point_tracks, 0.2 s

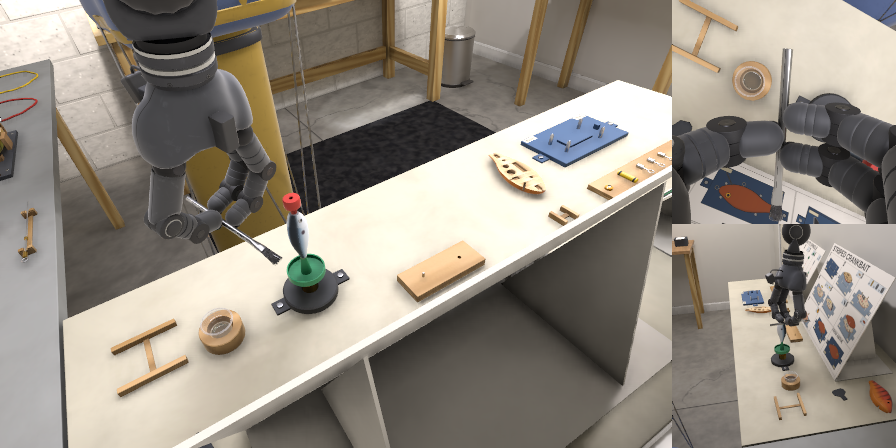R -131 -5 463, -2 68 74, 60 -58 55, 0, tips 0 -12 159, 15 9 160, -15 8 160. Base. Camera 484, -10 -74 -66
0: (196.4, 130.3, 0.374)
1: (213.7, 223.9, 0.457)
2: (226.9, 214.0, 0.468)
3: (0.000, -0.012, 0.159)
4: (0.015, 0.009, 0.160)
5: (-0.015, 0.008, 0.160)
base: (0.000, 0.000, 0.000)

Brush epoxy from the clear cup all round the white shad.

0: (200.9, 153.3, 0.377)
1: (212.3, 223.0, 0.477)
2: (228.6, 216.1, 0.484)
3: (0.000, -0.007, 0.158)
4: (0.015, 0.000, 0.153)
5: (-0.015, -0.002, 0.153)
